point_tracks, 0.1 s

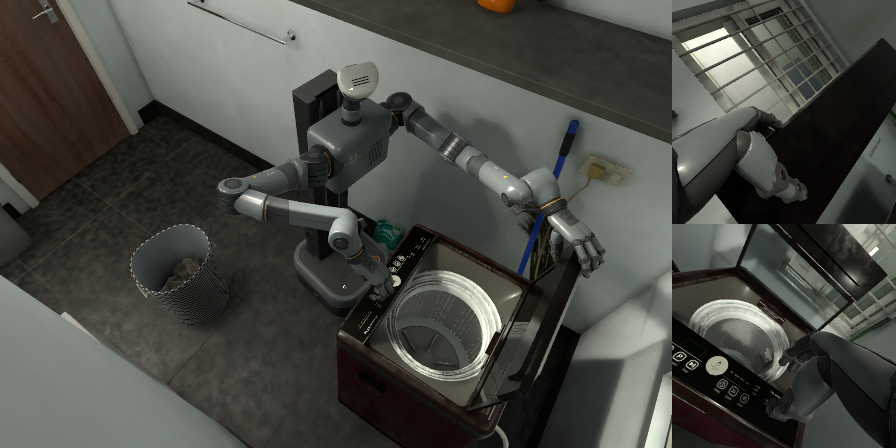R 119 178 1251, 2 57 82, 82 46 -34, 52, tips 17 12 123, 27 81 124, 6 81 124, -16 81 121. L 608 101 1074, 26 89 37, -35 -27 90, 75, tips 18 -1 124, 28 -97 124, 6 -87 125, -16 -89 121. Base. Camera 2237, -1 -56 -83
0: (376.9, 262.4, 1.153)
1: (364.4, 276.2, 1.264)
2: (384.9, 288.4, 1.239)
3: (0.017, 0.012, 0.123)
4: (0.027, 0.081, 0.124)
5: (0.006, 0.081, 0.124)
6: (-0.016, 0.081, 0.121)
10: (568.7, 220.6, 1.029)
11: (555.8, 255.9, 1.117)
12: (587.3, 269.1, 1.032)
13: (0.018, -0.001, 0.124)
14: (0.028, -0.097, 0.124)
15: (0.006, -0.087, 0.125)
16: (-0.016, -0.089, 0.121)
base: (0.000, 0.000, 0.000)

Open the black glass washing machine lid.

0: (377.2, 262.9, 1.153)
1: (364.6, 276.6, 1.263)
2: (385.2, 288.8, 1.239)
6: (-0.016, 0.082, 0.121)
10: (568.0, 222.2, 1.031)
11: (557.8, 258.2, 1.112)
12: (584.5, 269.6, 1.038)
13: (0.017, -0.008, 0.124)
14: (0.027, -0.090, 0.125)
15: (0.006, -0.090, 0.125)
16: (-0.016, -0.088, 0.121)
